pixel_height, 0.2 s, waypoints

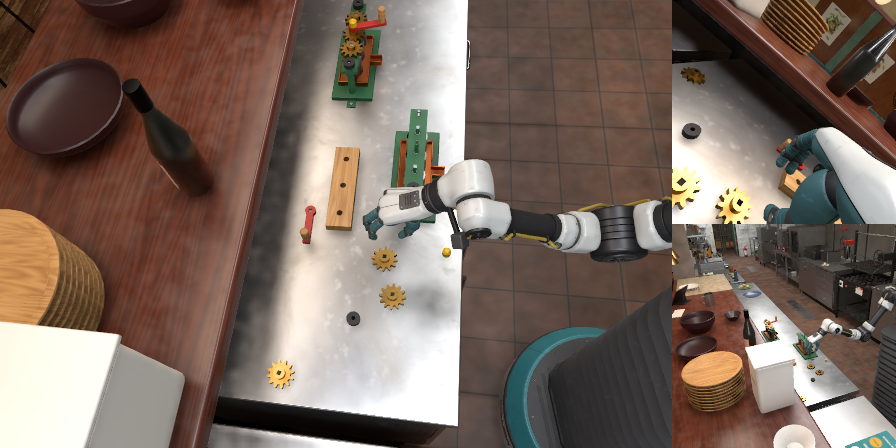R 6 956 449, -23 97 1, -97 -23 3, 43, tips 15 18 124, 24 76 125, 6 76 126, -10 40 66, -21 39 59. Base. Camera 1078, -10 89 44, 99 11 0

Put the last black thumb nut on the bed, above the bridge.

R365280083500494499499t500500500i500500500l500500500 B500500500
